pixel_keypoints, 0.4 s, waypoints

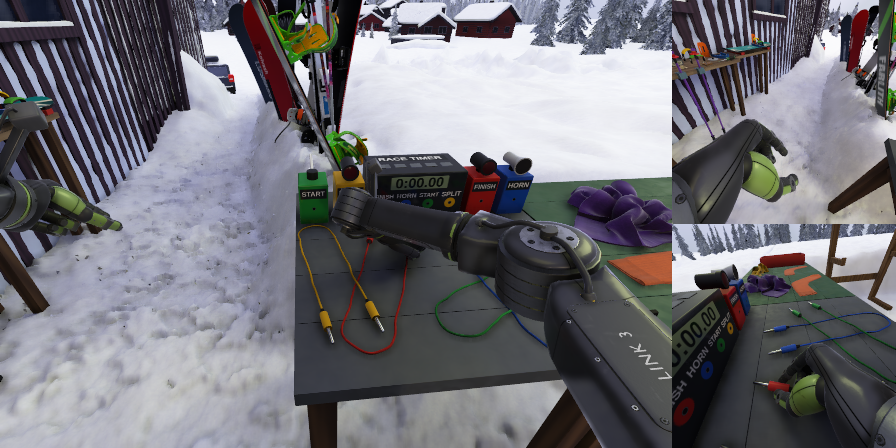R 162 36 723, 14 31 94, 97 15 -20, 0, tips 15 37 124, 16 60 126, 6 44 69, -10 40 61, -21 40 55. L -370 -7 514, 40 37 84, 78 33 -53, 17, tips 15 -24 124, 15 -69 126, 6 -43 75, -10 -40 66, -22 -39 60. Base. Camera 1219, 0 -84 -54

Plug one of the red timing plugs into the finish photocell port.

R619469447596497456606498460t502511496i502487495m500500495r500501496l500501497 L178439496276499494266485499t500500500i500499500m500500499r500500499l501500499 B500500500
